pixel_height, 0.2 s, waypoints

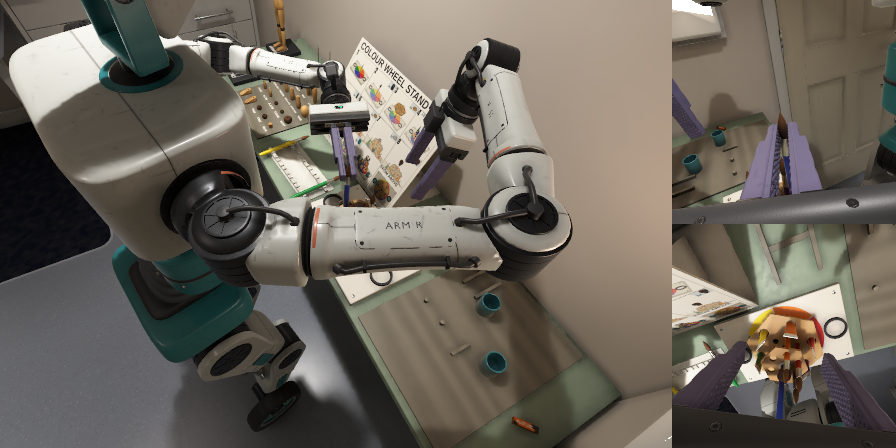R 178 550 517, -26 97 0, -1 0 -100, 90. L 36 540 511, 13 21 -97, -99 0 -13, 10. Base. Camera 787, 2 82 58, 100 -2 0

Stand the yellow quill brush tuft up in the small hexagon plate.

R414174237 L346179227500500500490 B500500500
